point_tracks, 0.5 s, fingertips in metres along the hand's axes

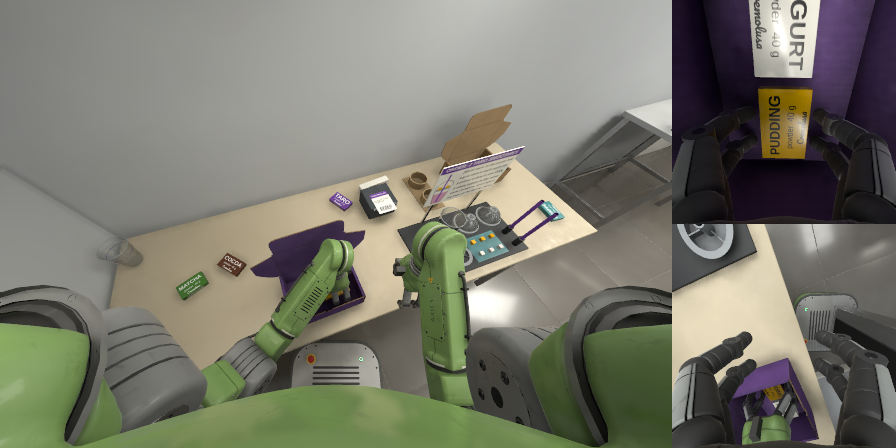R 195 178 639, 0 54 84, 0 84 -54, 70, tips 18 -43 147, 18 43 147, -18 43 147, -18 -43 147. L -1 216 769, 0 55 84, -35 -79 51, 64, tips 18 40 146, 18 -40 147, -18 -40 146, -18 40 146. Base. Head 0 57. Camera 783, 0 -54 -84
0: (416.5, 270.1, 0.538)
1: (401.0, 270.3, 0.663)
2: (406.3, 301.8, 0.614)
3 thumb: (0.018, -0.043, 0.147)
4 index: (0.018, 0.043, 0.147)
5 middle: (-0.018, 0.043, 0.147)
6 ring: (-0.018, -0.043, 0.147)
10: (334.7, 273.6, 0.668)
11: (330.6, 275.0, 0.790)
12: (339.0, 297.7, 0.747)
13 thumb: (0.018, 0.040, 0.146)
14 index: (0.018, -0.040, 0.147)
15 middle: (-0.018, -0.040, 0.146)
16 ring: (-0.018, 0.040, 0.146)
base: (0.000, 0.000, 0.000)
head: (0.001, 0.995)

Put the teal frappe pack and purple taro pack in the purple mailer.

0: (416.4, 270.0, 0.538)
1: (400.7, 269.4, 0.665)
2: (406.4, 302.7, 0.613)
3 thumb: (0.018, -0.046, 0.147)
4 index: (0.018, 0.046, 0.147)
5 middle: (-0.018, 0.046, 0.147)
6 ring: (-0.018, -0.047, 0.147)
10: (335.2, 265.8, 0.603)
11: (330.6, 268.2, 0.726)
12: (340.0, 293.2, 0.682)
13 thumb: (0.018, 0.041, 0.146)
14 index: (0.018, -0.042, 0.147)
15 middle: (-0.018, -0.042, 0.146)
16 ring: (-0.018, 0.041, 0.146)
